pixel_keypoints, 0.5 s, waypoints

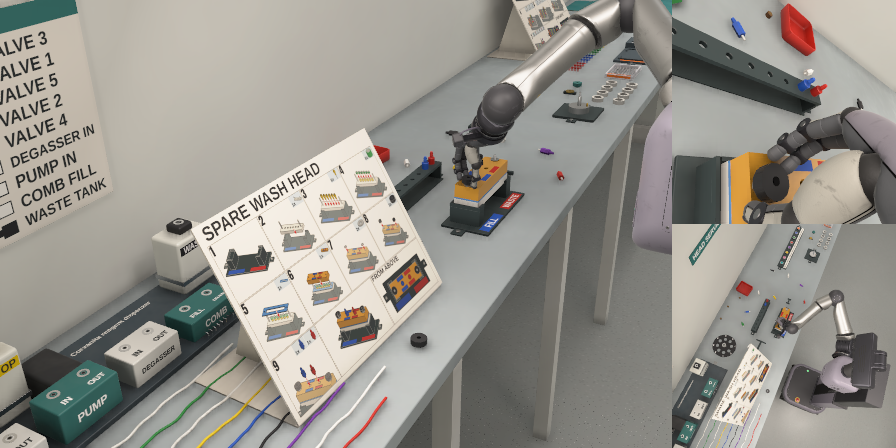R 258 -89 1491, 5 89 45, -30 -41 86, 33, tips 12 17 104, 20 62 106, 5 63 105, -8 34 56. Base. Camera 711, -5 -89 -45

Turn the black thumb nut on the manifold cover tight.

R633344499646432511616431488t500500500i500500500m500500500r500500500
